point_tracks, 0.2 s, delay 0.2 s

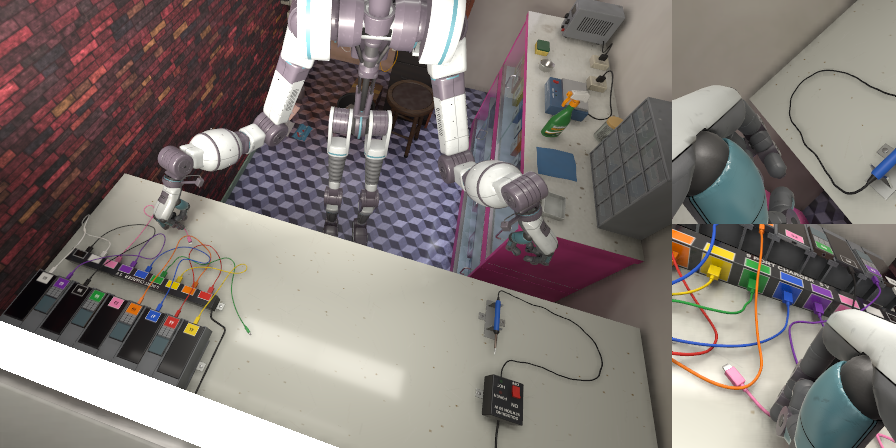R -572 5 1220, 3 55 83, -59 68 -43, 0, tips 29 55 100, 26 59 153, 9 54 93. L 567 98 1018, -4 50 86, -84 -48 24, 3, tips 24 -41 133, 27 -75 135, 9 -55 93. Base. Camera 1102, 5 -50 -86
0: (164.6, 204.9, 1.120)
1: (181.7, 222.5, 1.224)
2: (177.4, 226.2, 1.215)
3: (0.029, 0.055, 0.100)
4: (0.026, 0.059, 0.153)
5: (0.009, 0.054, 0.093)
10: (542.4, 236.8, 0.914)
11: (516.2, 253.1, 1.021)
12: (523.4, 256.8, 1.015)
13: (0.024, -0.041, 0.133)
14: (0.027, -0.075, 0.135)
15: (0.009, -0.055, 0.093)
base: (0.000, 0.000, 0.000)

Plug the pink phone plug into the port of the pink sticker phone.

0: (160.5, 200.2, 1.129)
1: (177.7, 218.1, 1.233)
2: (173.4, 221.7, 1.225)
3: (0.029, 0.055, 0.099)
10: (542.3, 236.7, 0.914)
11: (516.1, 253.0, 1.021)
12: (523.3, 256.7, 1.015)
13: (0.024, -0.042, 0.134)
14: (0.027, -0.075, 0.136)
15: (0.009, -0.055, 0.094)
